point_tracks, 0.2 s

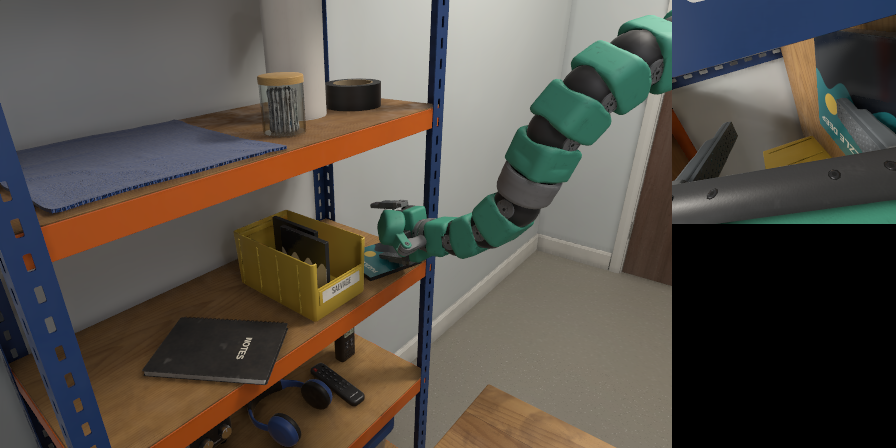R 103 15 1079, -63 -6 78, 19 96 22, 108. Camera 537, -4 -91 -41
0: (421.2, 233.5, 0.986)
1: (375.7, 202.2, 1.065)
2: (385.1, 256.5, 1.093)

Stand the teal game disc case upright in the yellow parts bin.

0: (431.0, 240.4, 0.960)
1: (383.5, 207.9, 1.040)
2: (393.0, 264.3, 1.067)
